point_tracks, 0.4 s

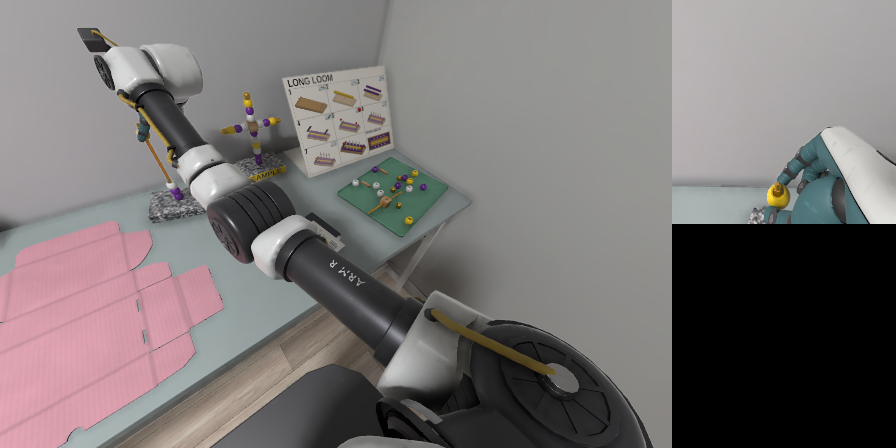R -447 -215 532, -62 65 43, -34 -72 60, 11, tips 15 28 125, 15 65 126, 6 43 73, -10 40 65, -22 39 59. Base. Head -35 41. Camera 534, 9 -66 -75
0: (157.9, 83.4, 0.480)
1: (141.7, 133.8, 0.523)
2: (143.8, 127.4, 0.541)
3: (0.015, 0.028, 0.125)
4: (0.015, 0.065, 0.126)
5: (0.006, 0.043, 0.073)
6: (-0.010, 0.040, 0.065)
7: (-0.022, 0.039, 0.059)
base: (0.000, 0.000, 0.000)
head: (-0.620, 0.721)

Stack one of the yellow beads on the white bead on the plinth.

0: (174.0, 120.6, 0.539)
1: (158.2, 163.1, 0.581)
2: (159.5, 156.7, 0.599)
3: (0.015, 0.030, 0.124)
4: (0.015, 0.063, 0.125)
5: (0.006, 0.044, 0.073)
7: (-0.021, 0.039, 0.059)
head: (-0.621, 0.722)
